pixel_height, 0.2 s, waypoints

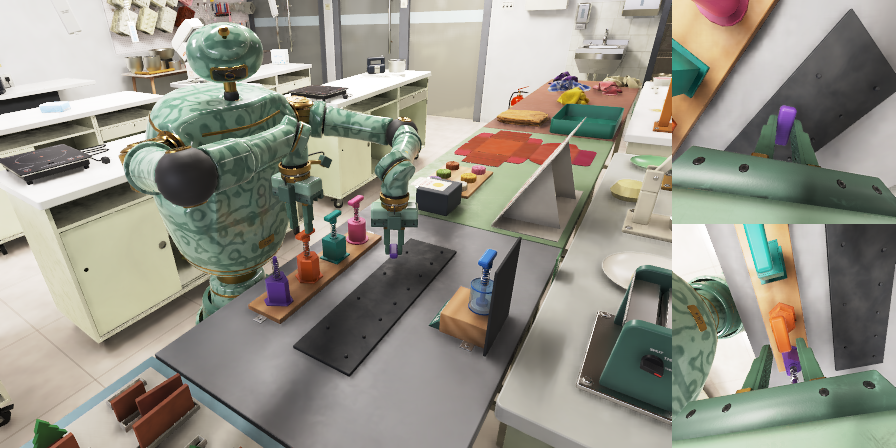R -103 452 879, 1 100 1, 81 0 -58, 34. L 118 556 927, 0 100 -1, 99 0 -12, 20. Base. Camera 616, -2 46 89, 100 5 0

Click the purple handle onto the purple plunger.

R289224183500500500500 L382239095500513500480 B500500500
